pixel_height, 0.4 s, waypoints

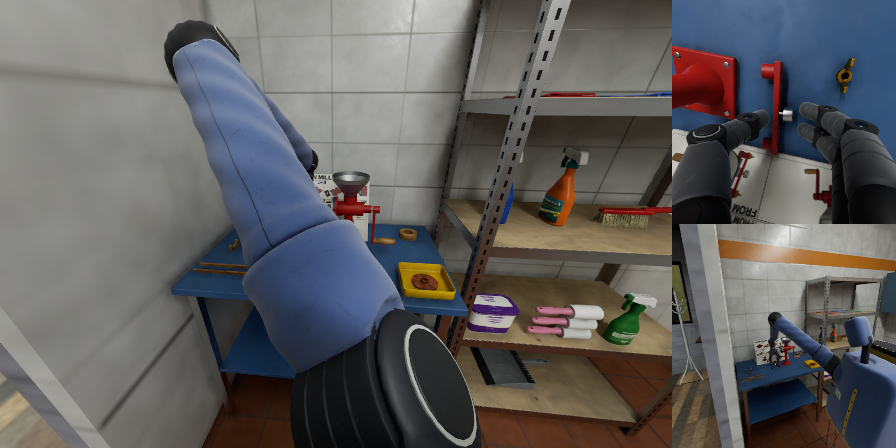R -85 508 897, 14 99 0, -99 14 -1, 37, tips 0 -30 177, 15 29 178, -15 29 178. Base. Head -75 25. Camera 552, 0 43 90, 100 0 0

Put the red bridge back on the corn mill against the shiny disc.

R315241034500500502498t500500500i500500500m500499500 B500500500 E505501
